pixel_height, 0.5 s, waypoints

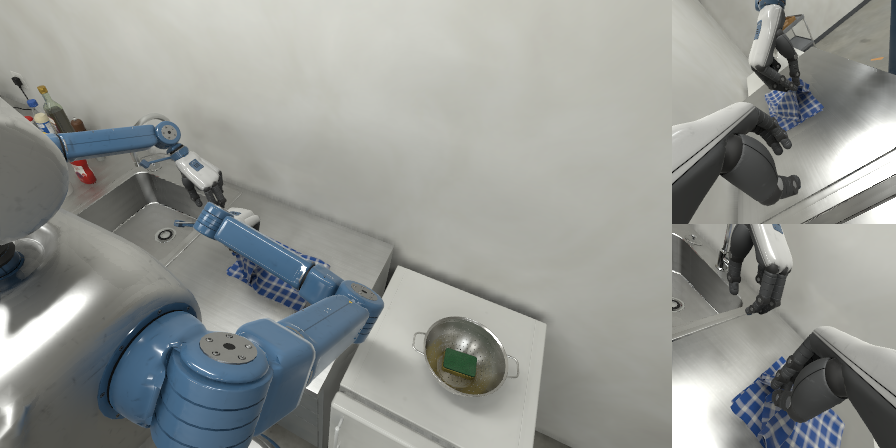R -295 960 820, 0 100 2, 20 -2 98, 0, tips 20 48 175, 32 66 177, 10 66 175, -14 60 79, -31 60 72. L -440 954 997, 1 100 -1, -89 1 45, 50, tips 21 -31 177, 34 -102 178, 9 -102 178, -14 -57 94, -30 -55 85. Camera 1149, 2 72 69, 100 -3 0

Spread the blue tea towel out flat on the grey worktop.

R242241218500495500500t505532488i496488495m497490494r500500500l501499501 L207205195500500500501t500499500i500500500m500500500r500500500l500500500
